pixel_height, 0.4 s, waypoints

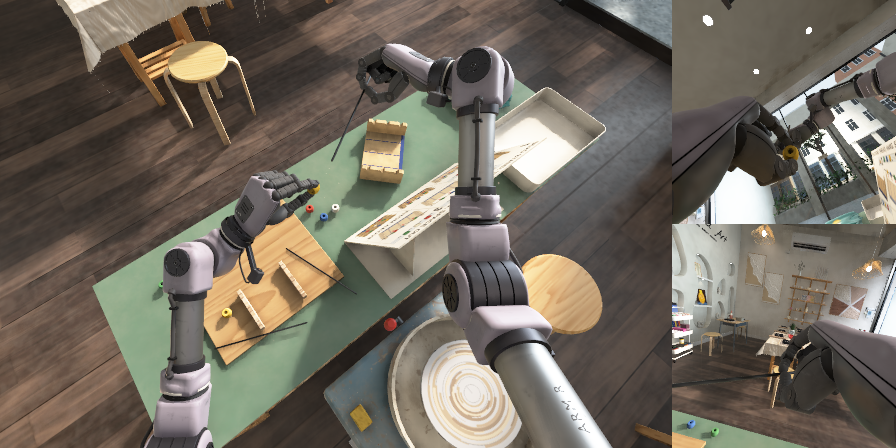R 53 454 503, -66 75 9, -45 -48 76, 0, tips 15 40 108, 21 52 109, 5 44 67, -12 42 59, -27 39 54. L -49 505 314, 80 22 56, -15 97 -17, 9, tips 15 -28 124, 21 -58 125, 5 -45 63, -12 -43 56, -28 -40 51. Base. Head 0 65. Camera 806, 0 90 43, 100 0 0

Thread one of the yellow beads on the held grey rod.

R362089352t503502499i500497498m500500500r500500499l500500500 L308172357520488485491t502491498i499508497m500500501r500500501l500500501 B500500500
